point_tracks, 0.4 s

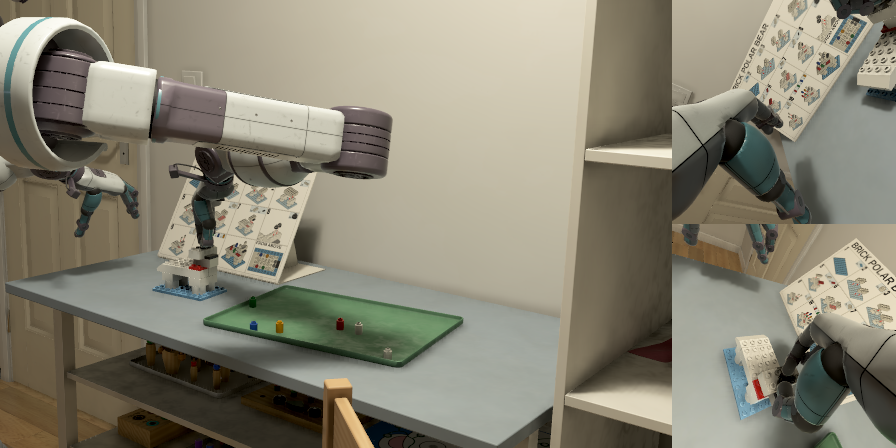R -297 51 1971, -2 99 17, -25 -17 95, 3, tips 24 40 134, 27 71 135, 9 56 78. L -551 -8 2091, -13 76 63, -76 34 -56, 119, tips 22 14 152, 30 -130 154, 6 -130 154. Camera 567, 3 -98 -20
0: (203.9, 192.9, 1.951)
1: (204.7, 246.3, 1.960)
2: (203.6, 244.4, 1.982)
3: (0.024, 0.040, 0.134)
4: (0.027, 0.071, 0.135)
5: (0.009, 0.056, 0.078)
10: (104.1, 180.1, 2.015)
11: (79.5, 229.7, 2.052)
12: (131.7, 210.1, 2.130)
13: (0.022, 0.014, 0.152)
14: (0.030, -0.130, 0.154)
15: (0.006, -0.130, 0.154)

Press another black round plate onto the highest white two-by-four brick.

0: (204.4, 188.1, 1.946)
1: (205.3, 242.0, 1.952)
2: (203.9, 239.5, 1.981)
3: (0.024, 0.036, 0.133)
4: (0.026, 0.079, 0.135)
5: (0.009, 0.055, 0.090)
10: (104.0, 180.2, 2.015)
11: (79.5, 229.7, 2.052)
12: (131.7, 210.2, 2.130)
